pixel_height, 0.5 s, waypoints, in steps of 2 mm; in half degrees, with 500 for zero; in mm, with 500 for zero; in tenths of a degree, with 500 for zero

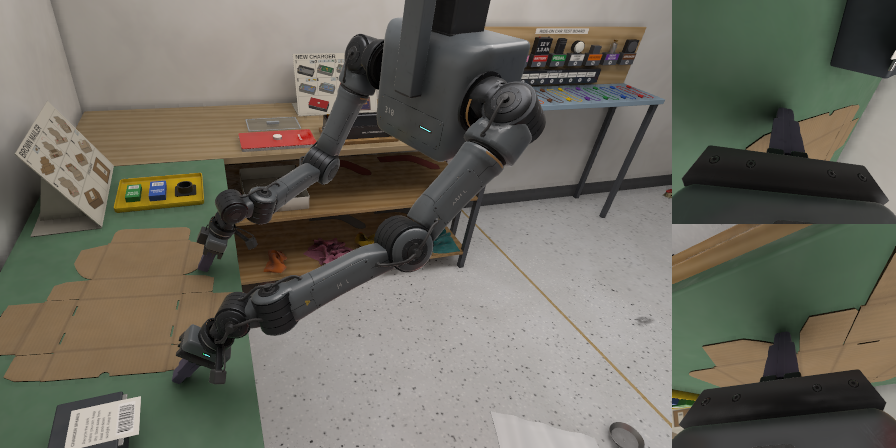R -322 795 937, -42 90 -6, 13 0 -99, 0. L -287 797 588, -61 79 -8, -78 -62 -11, 0. Base. Camera 1632, 3 56 83, 100 -5 0

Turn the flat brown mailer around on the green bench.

R198269418500500500501 L179369417500500500500 B500500500
